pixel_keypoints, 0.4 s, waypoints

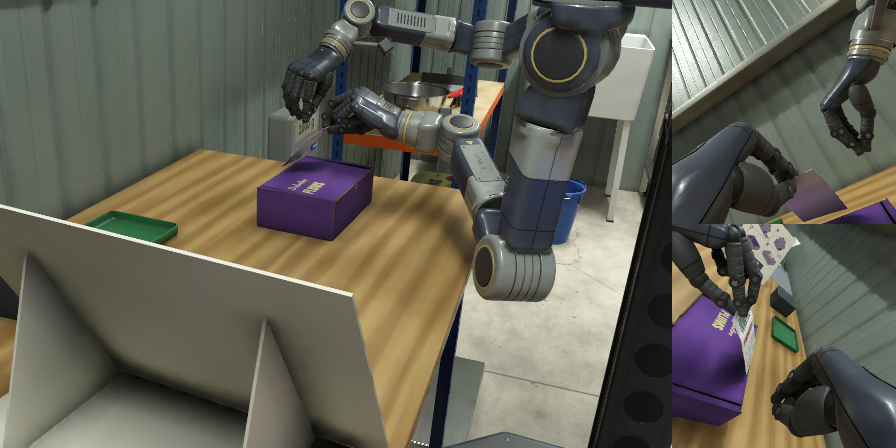R -61 -218 1416, -26 93 27, -55 8 -83, 0, tips 15 41 124, 21 51 126, 4 50 125, -12 51 122, -27 53 109. L -8 -181 1291, -80 31 51, 48 84 25, 0, tips 15 -39 123, 23 -49 125, 7 -52 125, -10 -43 56, -22 -42 51. Base. Camera 1280, 6 -92 -38

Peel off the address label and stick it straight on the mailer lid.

R484248500t501503499i500497499m500499500r500500500l500500500 L548315496496362499490344497t501488495i499504499m499505497r500500500l501501501 B500500500
